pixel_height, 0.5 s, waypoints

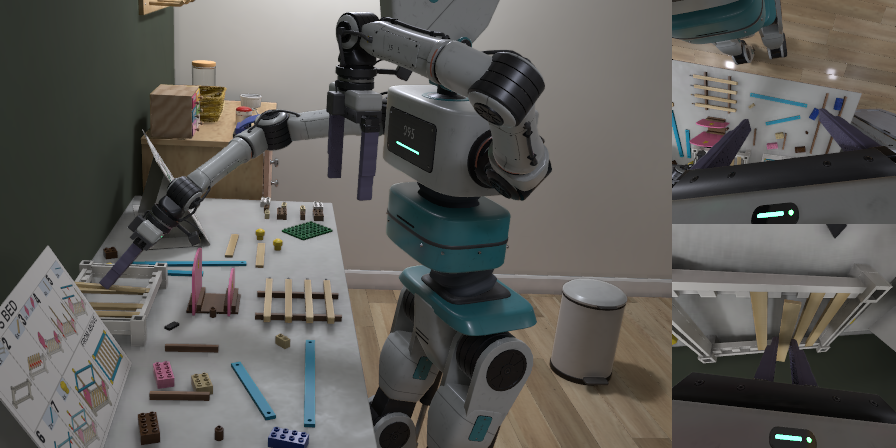R -469 687 1497, -61 75 -24, 8 -25 -97, 21. L 44 354 1246, 0 100 0, 37 0 -93, 128. Base. Camera 772, 2 33 94, 100 -6 0

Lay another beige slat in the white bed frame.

R108282081500500500479 L348181417 B500500500
